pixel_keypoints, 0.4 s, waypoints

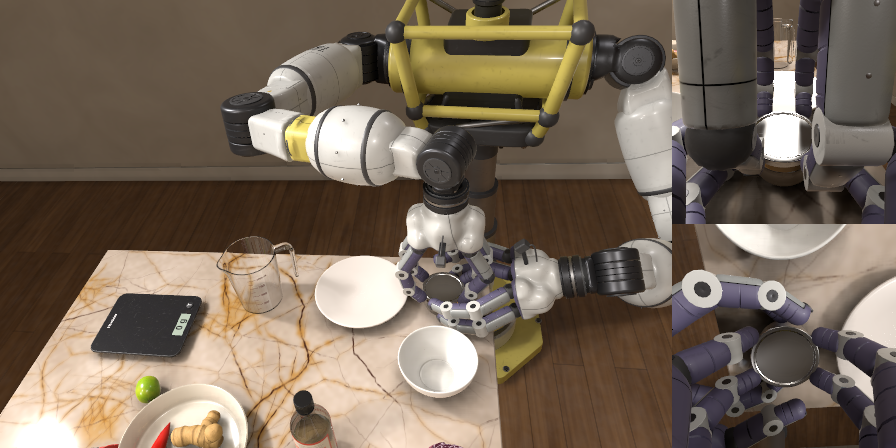R 234 133 1140, 12 74 66, -97 -5 24, 64, tips 32 -43 233, 29 47 233, -29 47 233, -29 -44 233. L 237 143 1149, -90 15 41, 22 -67 71, 102, tips 29 64 235, 29 -64 235, -29 -52 233, -29 52 233. Camera 1851, -12 -74 -66

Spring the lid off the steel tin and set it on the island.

R607498462624563466590560463t498536487i502443477m502444477r502555477 L663588499609564501605630497t500500500i500500500m500496501r500502501
